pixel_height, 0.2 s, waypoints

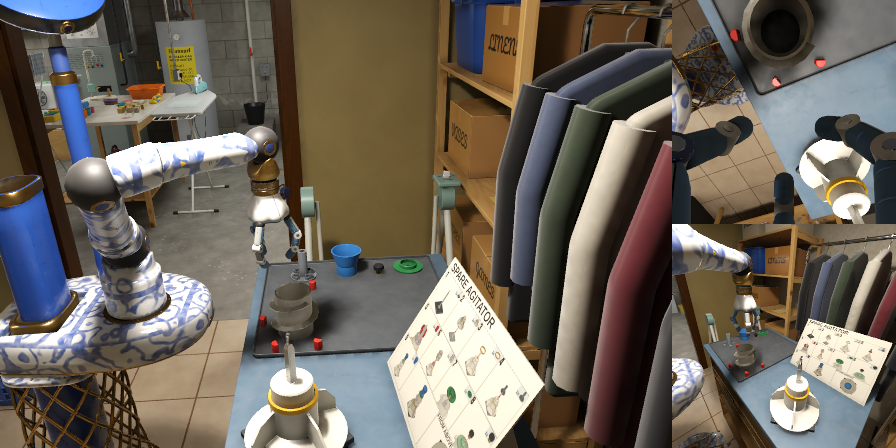R -164 532 1082, 0 100 0, 65 0 -76, 57, tips 0 -37 146, 32 18 146, -32 18 146. Base. Camera 803, -2 39 92, 100 4 0

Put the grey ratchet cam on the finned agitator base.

R272242297499503492501t500500500i500500500m500500500 B500500500
